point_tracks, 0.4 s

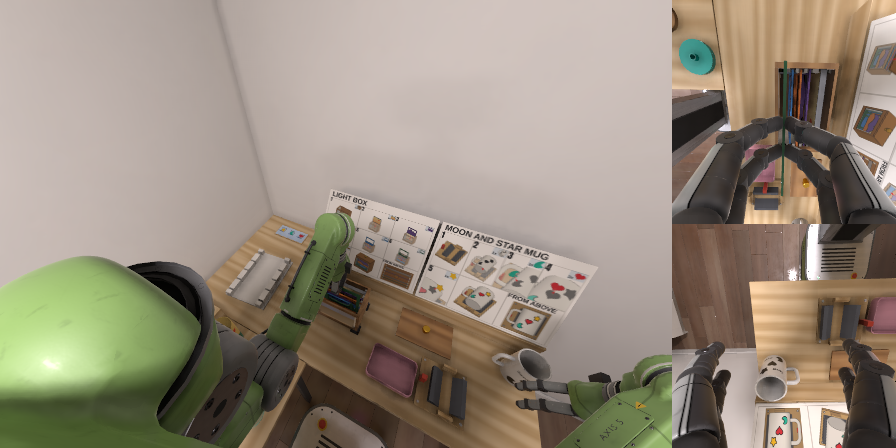R 491 414 489, 0 71 71, -90 -31 31, 126, tips 18 -74 147, 18 74 147, -18 74 147, -18 -74 147. L -3 190 706, 0 70 71, 44 -64 63, 0, tips 18 6 146, 18 -7 146, -18 -7 146, -18 6 147. Base. Head 26 45. Camera 1682, 0 -70 -71
0: (607.2, 405.5, 0.404)
1: (602.1, 432.3, 0.467)
2: (521.1, 394.3, 0.511)
3: (0.018, -0.074, 0.147)
4: (0.018, 0.074, 0.147)
5: (-0.018, 0.074, 0.147)
6: (-0.018, -0.074, 0.147)
10: (333.8, 261.2, 0.620)
11: (335.4, 280.8, 0.712)
12: (332.6, 285.9, 0.699)
13: (0.018, 0.006, 0.146)
14: (0.018, -0.007, 0.146)
15: (-0.018, -0.007, 0.146)
16: (-0.018, 0.006, 0.147)
base: (0.000, 0.000, 0.000)
head: (0.449, 0.788)

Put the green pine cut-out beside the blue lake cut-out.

0: (607.2, 405.6, 0.404)
1: (602.1, 432.4, 0.467)
2: (521.1, 394.4, 0.511)
10: (334.1, 264.7, 0.631)
11: (335.6, 283.5, 0.723)
12: (332.8, 288.6, 0.710)
13: (0.018, -0.006, 0.140)
14: (0.018, 0.011, 0.136)
15: (-0.018, 0.012, 0.136)
16: (-0.018, -0.013, 0.136)
